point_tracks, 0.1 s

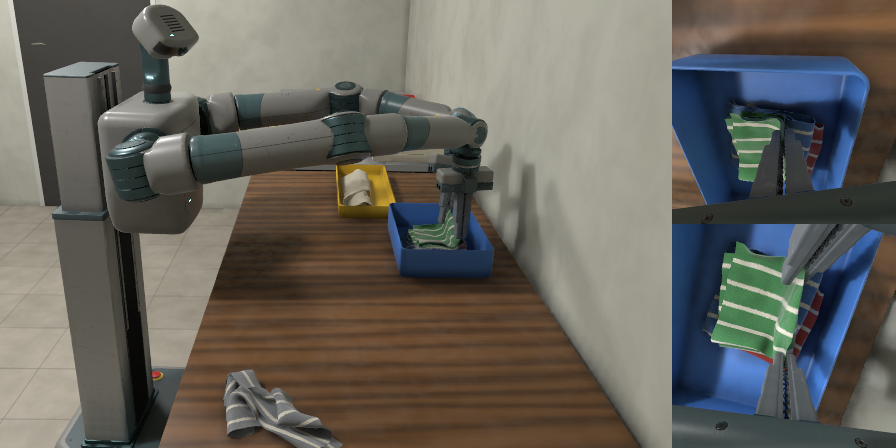R 310 22 1588, 0 92 39, 99 -6 15, 3. L 289 -13 1693, -16 98 7, 96 14 22, 4. Base. Camera 676, 2 -93 -37
0: (462.8, 186.6, 1.541)
1: (454.6, 232.1, 1.587)
2: (463.5, 231.5, 1.590)
10: (451.5, 173.7, 1.685)
11: (447.8, 218.9, 1.696)
12: (439.4, 217.6, 1.690)
base: (0.000, 0.000, 0.000)

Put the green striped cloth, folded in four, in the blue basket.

0: (465.6, 191.2, 1.539)
1: (457.9, 235.8, 1.589)
2: (465.9, 234.9, 1.593)
10: (454.9, 174.9, 1.680)
11: (448.1, 219.7, 1.696)
12: (441.4, 218.4, 1.691)
